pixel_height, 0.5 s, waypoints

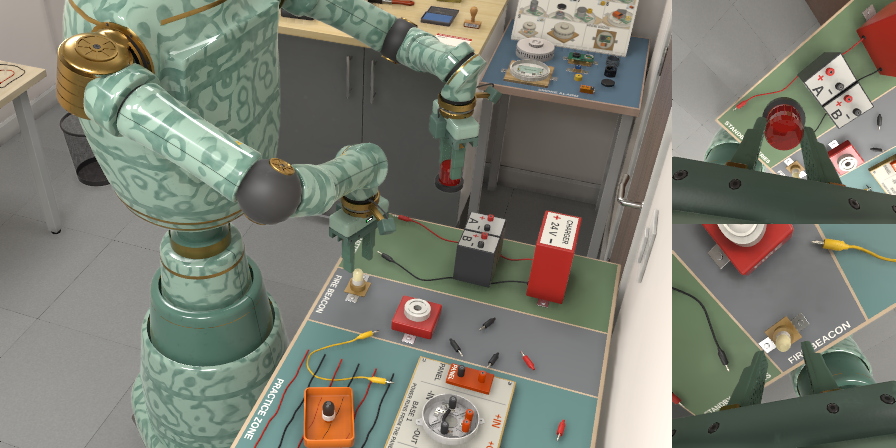R 43 972 1149, 0 100 0, -70 0 -72, 40. L 222 857 1291, 0 100 0, 29 0 -96, 40. Base. Camera 1046, 0 61 79, 100 0 0

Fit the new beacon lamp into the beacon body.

R357274033500501500490 L449165190500500500495
